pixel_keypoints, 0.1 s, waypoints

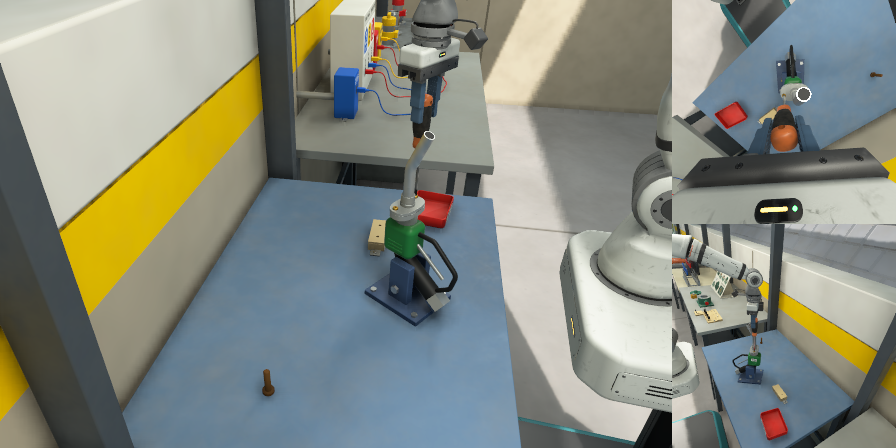R 157 -199 933, 0 83 55, -69 40 -60, 32. Base. Camera 744, 0 -84 -55

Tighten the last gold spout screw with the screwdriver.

R593234502596333494576339509 B499500500
